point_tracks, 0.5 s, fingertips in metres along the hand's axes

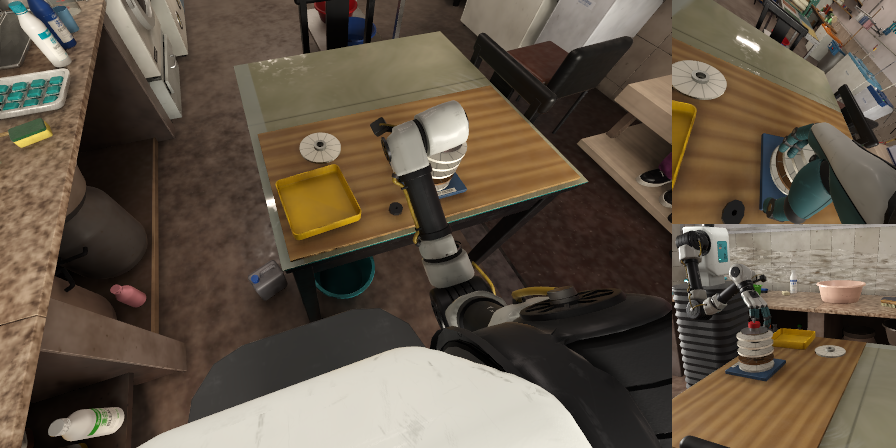R 174 -149 691, -1 51 86, 15 -85 51, 63, tips 15 8 124, 24 85 125, 6 86 126, -10 40 66, -22 39 59. Base. Camera 670, 1 -51 -86
0: (419.2, 121.6, 0.588)
1: (405.9, 174.9, 0.670)
2: (406.6, 149.9, 0.712)
3 thumb: (0.015, 0.008, 0.124)
4 index: (0.024, 0.085, 0.125)
5 middle: (0.006, 0.086, 0.126)
6 ring: (-0.010, 0.040, 0.066)
7 little: (-0.022, 0.039, 0.059)
base: (0.000, 0.000, 0.000)

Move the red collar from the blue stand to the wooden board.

0: (460.8, 71.5, 0.560)
1: (439.6, 133.5, 0.642)
2: (442.6, 110.5, 0.683)
4 index: (0.024, 0.086, 0.125)
7 little: (-0.021, 0.039, 0.060)
